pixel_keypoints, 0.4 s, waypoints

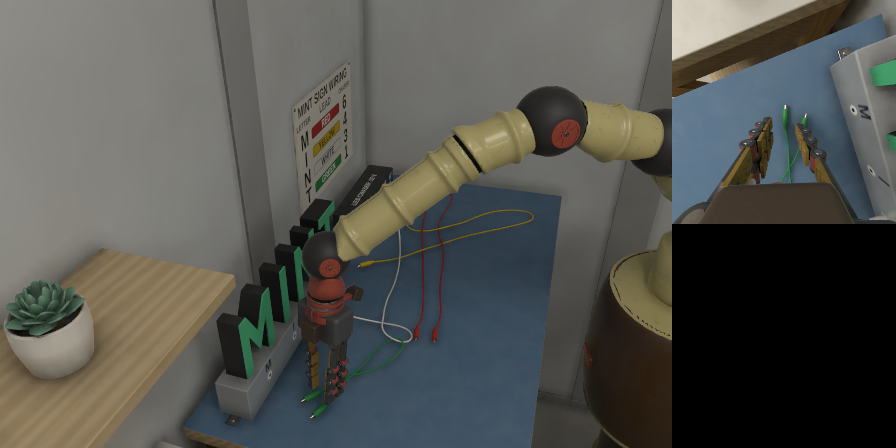R -23 299 1122, -3 89 46, -77 -31 55, 37. Base. Camera 909, -4 -85 -52

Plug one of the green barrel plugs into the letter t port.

R487664498498752497475732497 B500500500
